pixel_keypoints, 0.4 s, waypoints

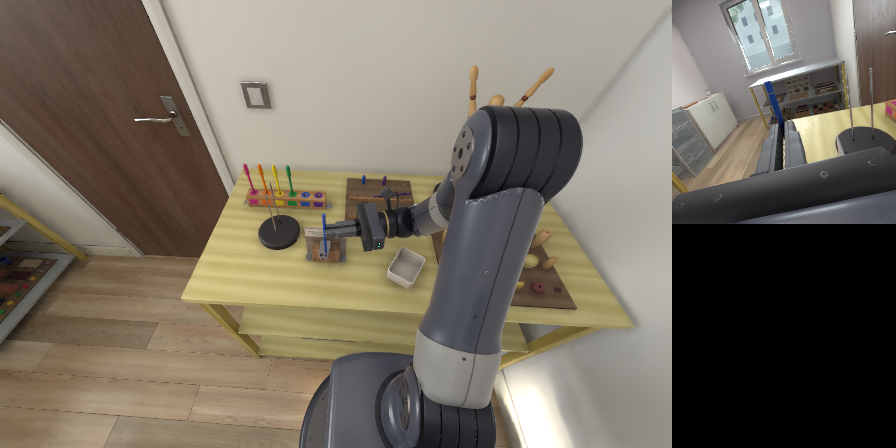R -15 16 597, -99 12 -3, -11 -76 64, 6. Base. Head 4 50. Camera 662, 0 -64 -77

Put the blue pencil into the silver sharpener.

R541504514493517518492509510 B500500500 E500499
